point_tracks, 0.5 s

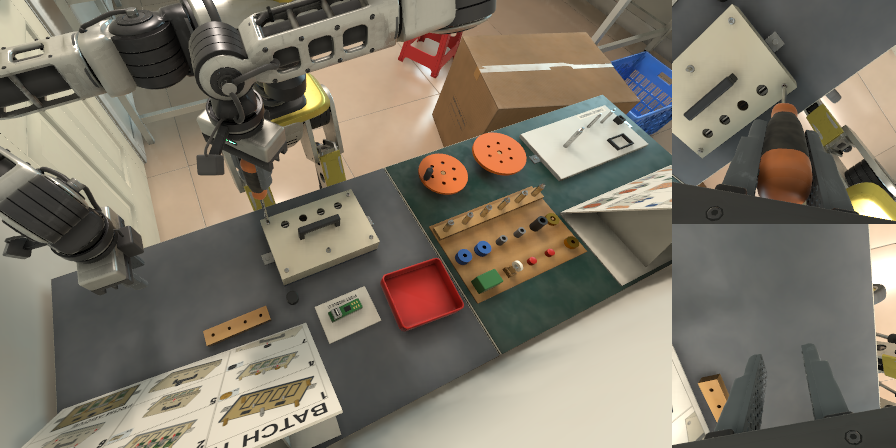R -332 82 551, -4 47 88, -40 -82 42, 30. L -132 -78 543, -4 46 88, -88 -43 18, 29. Base. Camera 1451, 5 -48 -88
0: (92.6, 241.5, 0.445)
1: (138.1, 285.3, 0.541)
2: (133.7, 259.0, 0.561)
10: (238.9, 121.6, 0.437)
11: (242.3, 169.4, 0.547)
12: (267.2, 181.3, 0.539)
base: (0.000, 0.000, 0.000)

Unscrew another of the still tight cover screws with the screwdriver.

0: (92.6, 241.6, 0.446)
1: (138.1, 285.4, 0.541)
2: (133.7, 259.1, 0.562)
10: (238.7, 122.6, 0.440)
11: (248.0, 179.5, 0.542)
12: (259.4, 173.6, 0.549)
